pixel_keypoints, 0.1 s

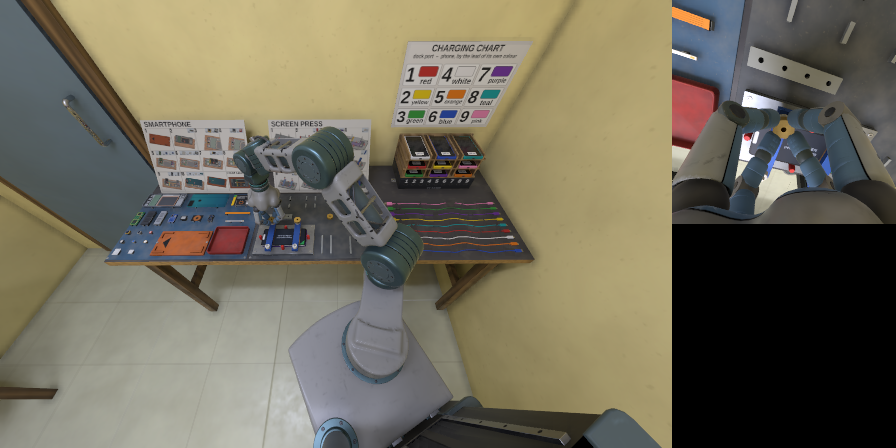R -242 -22 839, 0 62 79, 90 35 -27, 19, tips 0 -20 157, 19 0 157, 0 19 157, -19 0 157. Base. Head -27 52. Camera 717, 0 -62 -79

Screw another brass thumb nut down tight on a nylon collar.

R427456500433488498437492503t500506498i491500496m500491496r510500496 B500500500
